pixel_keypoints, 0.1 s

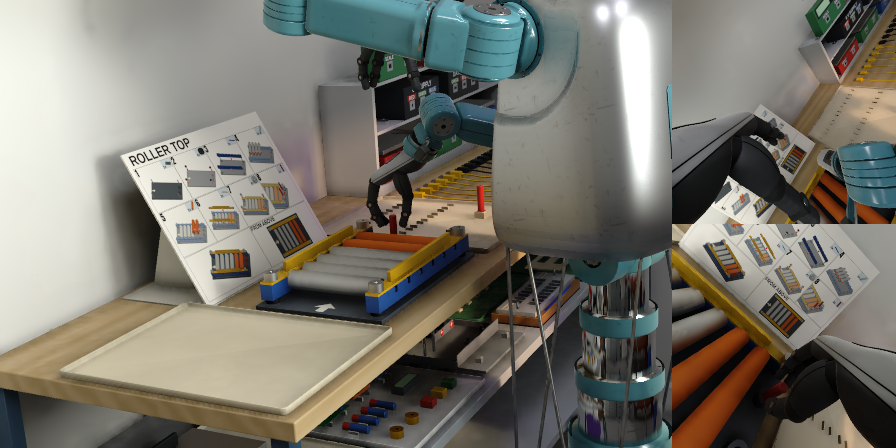R 107 -8 2126, 8 97 23, -87 -4 50, 28, tips 15 25 125, 22 69 125, 4 68 125. L 102 -252 2006, 8 96 26, 66 15 -74, 96, tips 15 12 123, 21 -106 124, 4 -106 125. Base. Camera 623, -8 -96 -26

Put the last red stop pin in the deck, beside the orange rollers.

R551374497568467497544466498t500500500m500500500 B500500500
